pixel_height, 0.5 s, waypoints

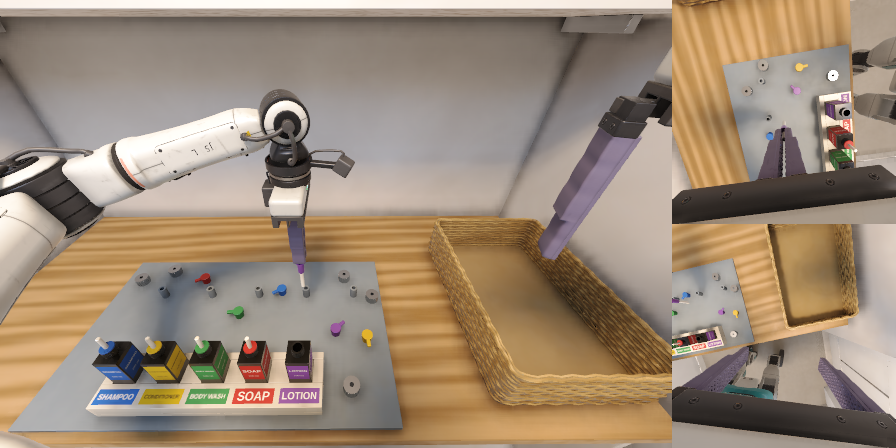R 277 169 169, 0 100 0, 94 0 -34, 128. L -72 357 370, -1 100 1, 0 1 -100, 5. Base. Head 20 37. Camera 561, 0 60 80, 100 0 0

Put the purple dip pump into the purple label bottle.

R640259392500500500500 L289307241499500500495 B500500500
